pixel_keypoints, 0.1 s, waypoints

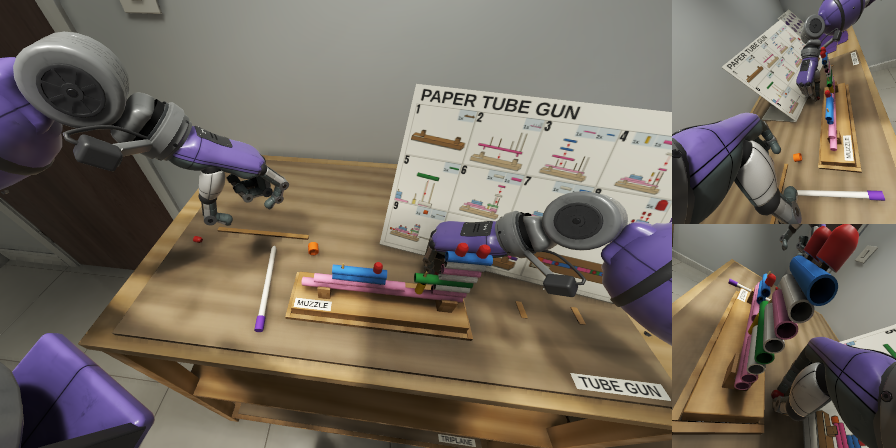R 184 89 481, -8 66 75, -86 -42 28, 0, tips 15 34 124, 16 55 125, 7 44 64, -10 42 58. L -127 -13 396, 3 73 68, -89 33 -33, 32, tips 16 -13 112, 16 -76 108, 7 -44 74, -10 -40 66. Base. Head 28 46. Camera 432, 0 -69 -72

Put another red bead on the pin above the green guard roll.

R633510505607574506598569500t502507498i502492498m500500500r499501500 L376387510389503515415496487t501488494i501507499m500500500r500500500 B500500500 E499500
